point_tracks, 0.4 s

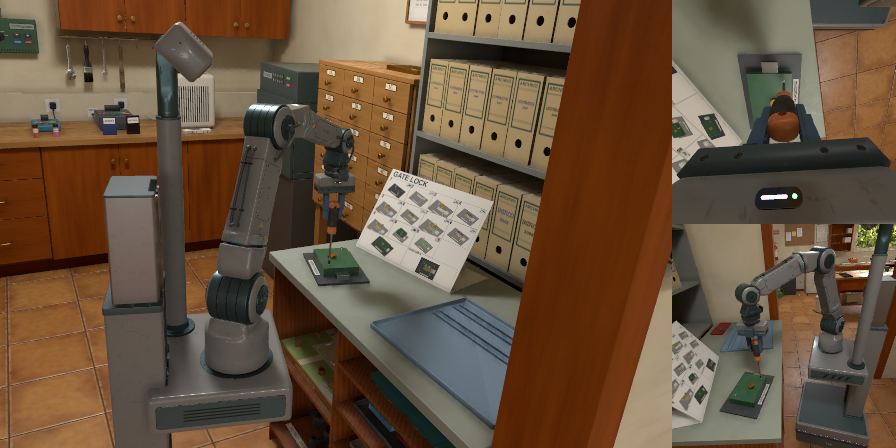R -10 -28 1653, -7 93 36, -94 5 -33, 32. Base. Camera 750, 7 -94 -35
0: (334.5, 174.2, 1.610)
1: (339.8, 213.1, 1.661)
2: (323.2, 213.9, 1.644)
base: (0.000, 0.000, 0.000)

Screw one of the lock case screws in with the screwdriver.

0: (334.1, 175.3, 1.611)
1: (338.6, 215.3, 1.652)
2: (324.5, 213.9, 1.655)
